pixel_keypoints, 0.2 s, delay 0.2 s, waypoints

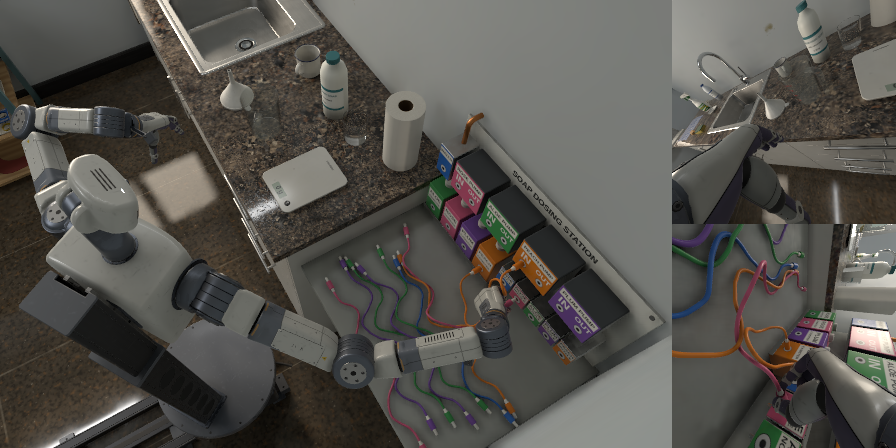R 440 217 1315, 74 9 67, -47 -64 61, 2, tips 15 35 124, 16 59 125, 7 45 63, -10 43 56, -22 42 51. L -481 -225 1424, 4 50 87, -47 78 -42, 96, tips 15 12 123, 21 -106 124, 4 -106 125, -13 -107 122, -28 -104 102. Base. Camera 1375, -4 -50 -87

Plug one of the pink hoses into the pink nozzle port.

R639622503667625504663619501t503525490i505476489m500500500r499499500l500500500 L316338500 B500500500
